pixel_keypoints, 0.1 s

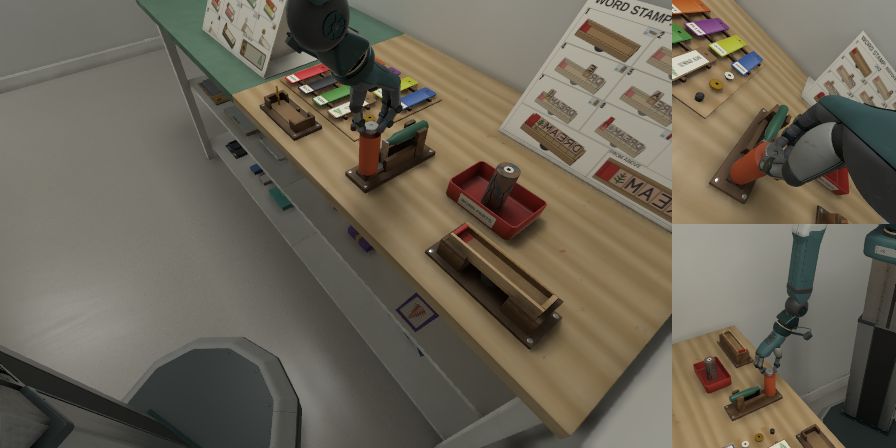R 66 -178 623, 0 63 78, 84 -43 34, 17, tips 24 30 124, 18 66 125, 3 57 124. Base. Camera 502, -1 -63 -78

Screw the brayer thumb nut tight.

R541252500525358497545345503t498495500i501505500m496506501 B500500500
